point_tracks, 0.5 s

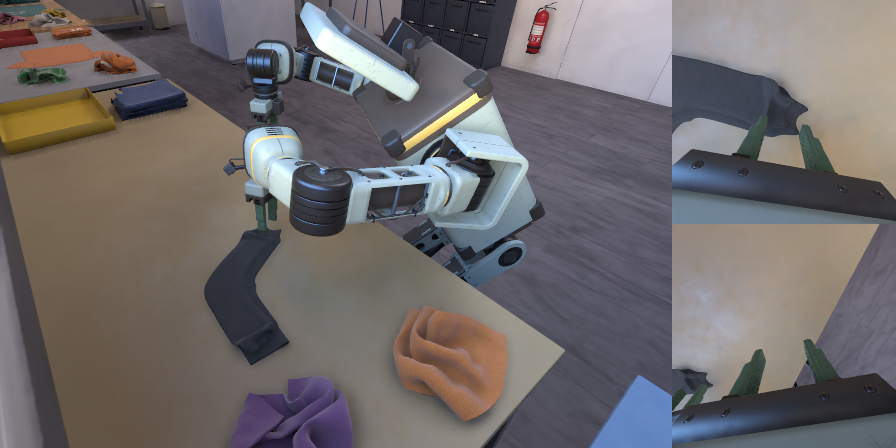R -195 -259 1134, -1 79 61, 29 -58 76, 54. L -172 -8 961, -5 87 50, 33 -46 83, 45. Base. Camera 626, 0 -79 -61
0: (265.1, 95.3, 1.060)
1: (263.7, 140.9, 1.106)
2: (274.3, 130.6, 1.162)
10: (264.2, 175.3, 0.901)
11: (272.4, 214.0, 0.988)
12: (260.1, 225.7, 0.934)
base: (0.000, 0.000, 0.000)

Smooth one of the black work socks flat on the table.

0: (265.2, 95.3, 1.061)
1: (263.7, 140.9, 1.106)
2: (274.3, 130.6, 1.162)
10: (264.5, 184.2, 0.915)
11: (272.5, 221.6, 1.002)
12: (260.4, 233.5, 0.949)
